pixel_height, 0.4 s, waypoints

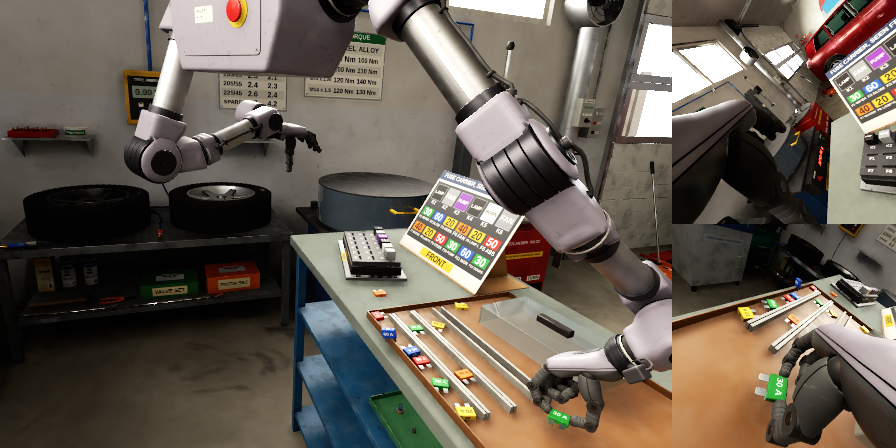R 386 484 575, -11 99 -9, -61 1 79, 16, tips 15 21 108, 22 61 111, 5 43 74, -11 40 66, -27 38 60. L -89 198 1301, 25 88 41, -65 46 -60, 96, tips 15 12 123, 26 -105 124, 5 -106 125, -16 -106 122, -40 -102 103. Base. Camera 508, 2 29 96, 100 -5 0

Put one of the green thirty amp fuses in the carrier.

R558407040500500500484t501508498i499493495m500500495r500500496l500500497 L302157310500500500500 B500500500
